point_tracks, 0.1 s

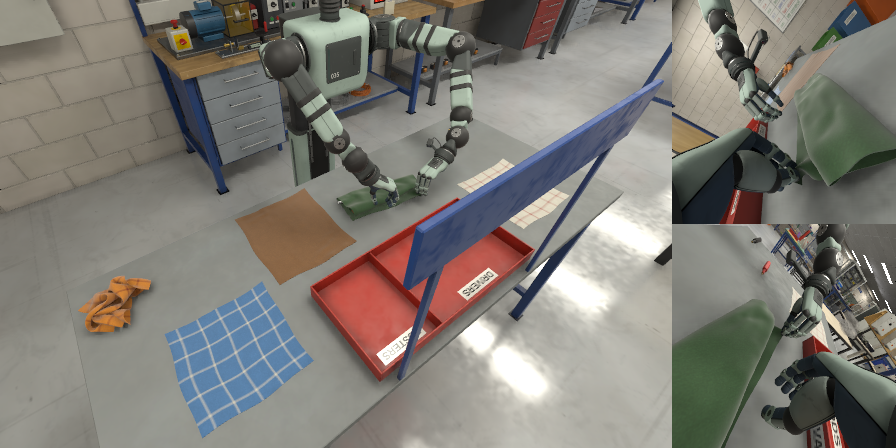R 143 -72 1060, 0 70 72, 98 -14 14, 26, tips 12 20 104, 18 59 105, 3 59 105, -11 58 102. L 279 -112 1129, -17 80 57, 70 -31 64, 0, tips 13 -35 105, 16 -46 106, 2 -39 106, -10 -39 103. Base. Camera 770, -1 -69 -72
0: (384.9, 168.5, 0.974)
1: (373.7, 200.9, 1.057)
2: (388.0, 198.9, 1.063)
3: (0.012, 0.020, 0.104)
4: (0.018, 0.059, 0.105)
5: (0.003, 0.059, 0.105)
6: (-0.011, 0.058, 0.102)
10: (431.3, 156.2, 1.060)
11: (420.8, 188.6, 1.135)
12: (417.5, 190.0, 1.123)
13: (0.013, -0.035, 0.105)
14: (0.016, -0.046, 0.106)
15: (0.002, -0.039, 0.106)
16: (-0.010, -0.039, 0.103)
base: (0.000, 0.000, 0.000)

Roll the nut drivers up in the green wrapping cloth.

0: (389.0, 168.0, 0.981)
1: (378.0, 200.7, 1.063)
2: (391.4, 197.4, 1.073)
6: (-0.011, 0.059, 0.103)
10: (432.1, 157.5, 1.066)
11: (420.9, 190.1, 1.138)
12: (417.7, 191.4, 1.124)
13: (0.016, -0.064, 0.090)
14: (0.017, -0.028, 0.098)
15: (0.005, -0.030, 0.101)
